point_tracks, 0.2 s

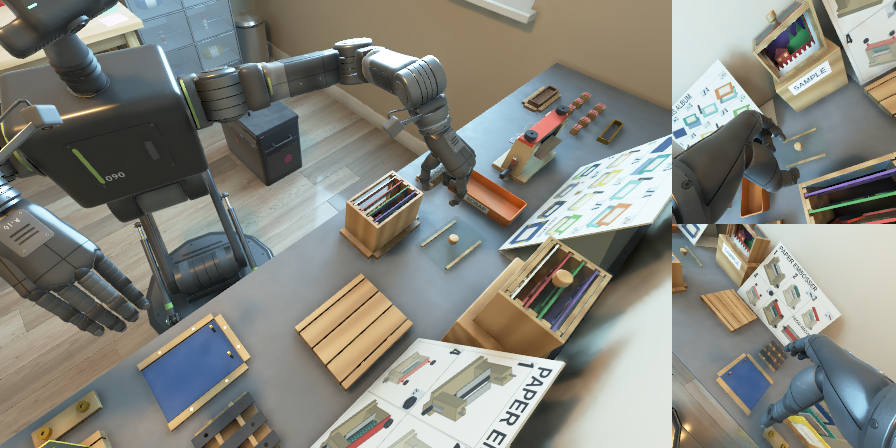R -297 77 440, -1 60 80, 85 43 -30, 96, tips 15 -12 123, 21 106 124, 4 106 125, -13 107 122, -28 104 102. L 213 -63 700, 0 61 79, -75 -52 40, 30, tips 15 -16 124, 15 -78 125, 6 -44 74, -10 -41 65, -21 -39 59. Base. Camera 675, 1 -60 -80
0: (42.8, 228.9, 0.344)
1: (77.4, 262.1, 0.458)
2: (135.7, 305.3, 0.423)
3: (0.015, -0.012, 0.123)
4: (0.021, 0.106, 0.124)
5: (0.004, 0.106, 0.125)
6: (-0.013, 0.107, 0.122)
7: (-0.028, 0.104, 0.102)
10: (455.4, 146.3, 0.605)
11: (428.2, 186.3, 0.710)
12: (449.7, 198.3, 0.690)
13: (0.015, -0.016, 0.124)
14: (0.015, -0.078, 0.125)
15: (0.006, -0.044, 0.074)
16: (-0.010, -0.041, 0.065)
17: (-0.021, -0.039, 0.059)
base: (0.000, 0.000, 0.000)

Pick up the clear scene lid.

0: (42.7, 228.8, 0.344)
1: (77.3, 262.0, 0.458)
2: (135.7, 305.2, 0.423)
10: (486.0, 161.2, 0.602)
11: (453.2, 198.0, 0.708)
12: (475.1, 210.7, 0.689)
16: (-0.010, -0.040, 0.066)
17: (-0.021, -0.039, 0.060)
